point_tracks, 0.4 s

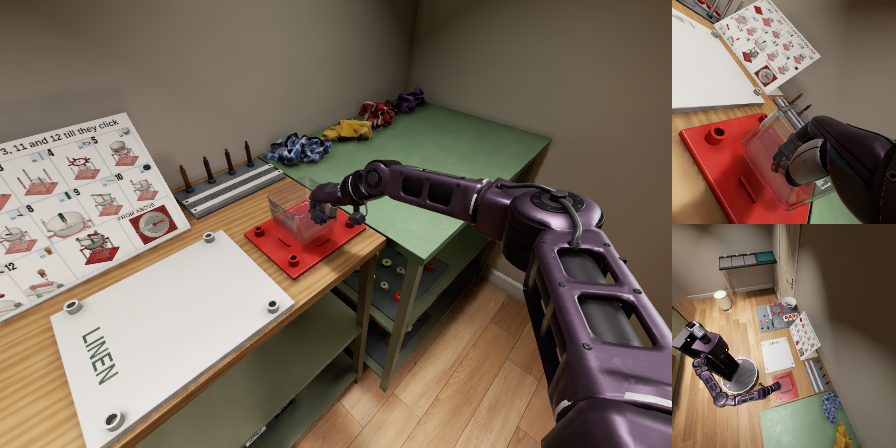R -36 -9 686, -19 63 76, -87 -46 17, 0, tips 14 35 103, 17 45 105, 3 41 105, -10 38 102, -22 39 91. Base. Head -14 41. Camera 531, 0 -75 -66
0: (327.9, 179.9, 0.595)
1: (322.7, 221.1, 0.684)
2: (315.0, 217.0, 0.687)
3: (0.014, 0.035, 0.103)
4: (0.017, 0.045, 0.105)
5: (0.003, 0.041, 0.105)
6: (-0.010, 0.038, 0.102)
7: (-0.022, 0.039, 0.091)
base: (0.000, 0.000, 0.000)
head: (-0.244, 0.715)

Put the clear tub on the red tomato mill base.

0: (328.5, 184.7, 0.604)
1: (322.8, 224.3, 0.694)
2: (315.4, 220.1, 0.697)
3: (0.012, 0.070, 0.079)
4: (0.015, 0.018, 0.088)
5: (0.004, 0.029, 0.097)
6: (-0.009, 0.035, 0.099)
7: (-0.022, 0.038, 0.091)
